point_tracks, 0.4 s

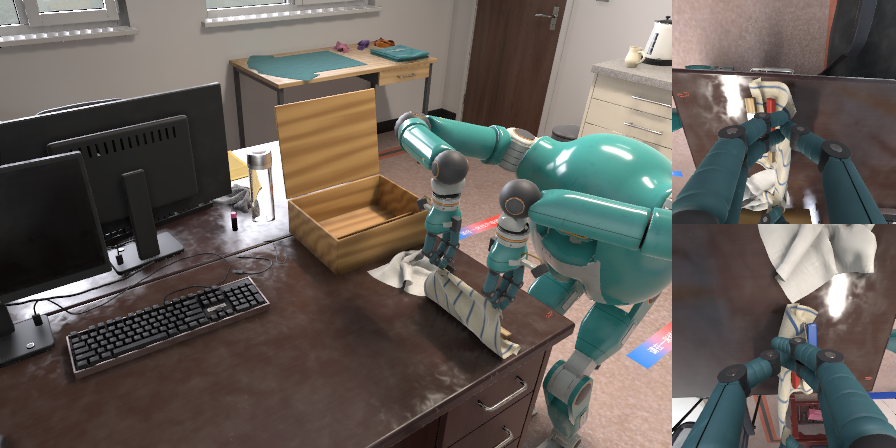R 233 85 1171, -1 86 52, 83 -29 49, 0, tips 0 0 143, 12 -5 142, -12 2 145. L 330 156 1042, -1 86 51, -83 27 -48, 0, tips 0 4 146, 12 -4 146, -12 -5 147. Base. Camera 810, 1 -86 -51
0: (442.8, 214.7, 1.109)
1: (433.6, 261.4, 1.166)
2: (440.0, 258.6, 1.175)
3: (0.000, 0.000, 0.143)
4: (0.012, -0.005, 0.142)
5: (-0.012, 0.002, 0.145)
10: (507.4, 250.6, 0.981)
11: (493.3, 301.4, 1.037)
12: (500.0, 298.0, 1.047)
13: (0.000, 0.004, 0.146)
14: (0.012, -0.004, 0.146)
15: (-0.012, -0.005, 0.147)
base: (0.000, 0.000, 0.000)

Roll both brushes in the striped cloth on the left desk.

0: (439.9, 212.8, 1.099)
1: (430.6, 260.0, 1.156)
2: (437.0, 257.2, 1.166)
3: (0.000, 0.022, 0.128)
4: (0.012, -0.016, 0.136)
5: (-0.012, -0.018, 0.134)
10: (504.3, 249.1, 0.973)
11: (490.3, 300.4, 1.029)
12: (497.0, 297.0, 1.039)
13: (0.000, -0.025, 0.126)
14: (0.012, 0.018, 0.134)
15: (-0.012, 0.018, 0.133)
